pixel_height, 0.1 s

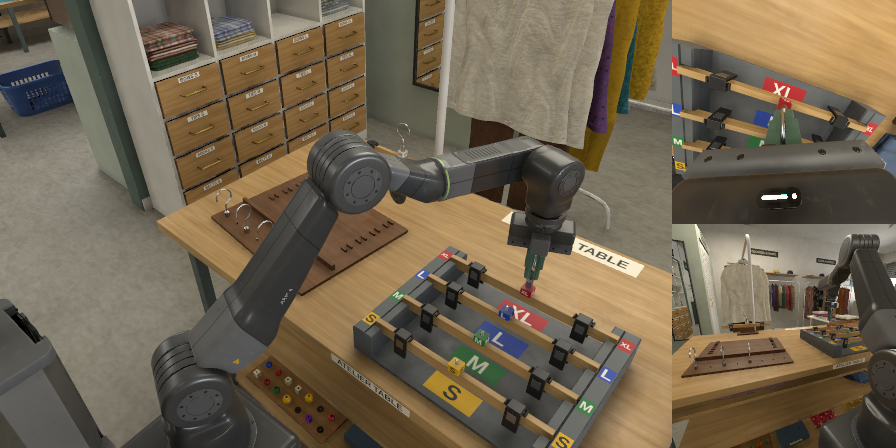R 350 699 762, 1 100 0, 94 0 -34, 3. Base. Camera 834, -3 59 80, 100 5 0

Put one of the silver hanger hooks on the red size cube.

R530272132500548501540 B500500500
